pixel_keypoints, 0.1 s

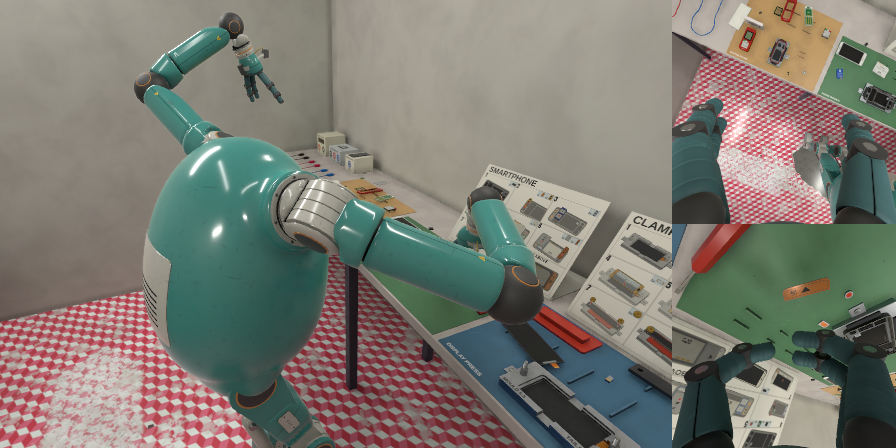R 362 106 1034, 12 66 74, -97 -8 23, 16, tips 0 -17 130, 12 16 131, -12 16 131. L -234 -424 1288, 32 69 64, 70 28 -66, 126, tips 0 75 145, 12 -74 147, -12 -74 147. Base. Camera 626, -2 -91 -42

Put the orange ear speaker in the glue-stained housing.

R630506524631550522615552516t500500500i500500500m500500500 L413259500 B500500500
